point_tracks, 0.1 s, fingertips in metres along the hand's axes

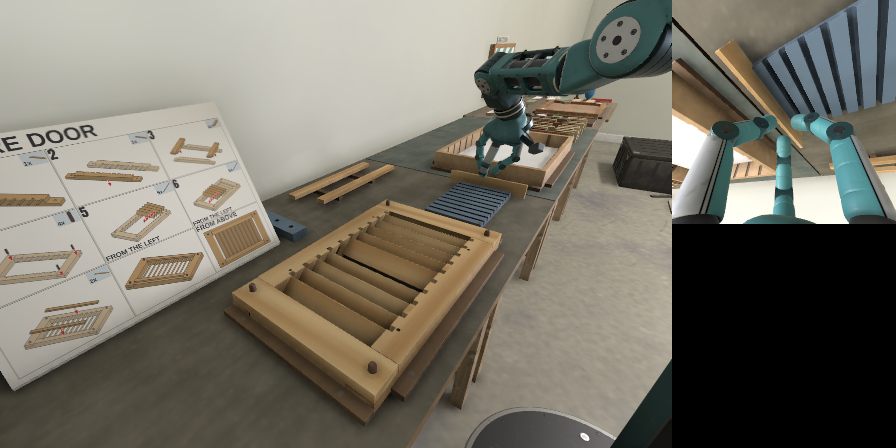R 388 -143 841, -5 67 74, -99 -14 7, 21, tips 0 -19 152, 16 9 152, -16 9 152. Base. Camera 357, -2 -88 -48
0: (506.5, 125.5, 0.752)
1: (494.4, 168.2, 0.839)
2: (478.1, 166.1, 0.842)
3 thumb: (0.000, -0.019, 0.152)
4 index: (0.016, 0.009, 0.152)
5 middle: (-0.016, 0.009, 0.152)
base: (0.000, 0.000, 0.000)

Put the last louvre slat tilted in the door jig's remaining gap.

0: (507.4, 130.2, 0.765)
1: (496.0, 170.7, 0.855)
2: (479.8, 169.0, 0.858)
3 thumb: (0.000, -0.019, 0.153)
4 index: (0.017, 0.010, 0.152)
5 middle: (-0.016, 0.010, 0.152)
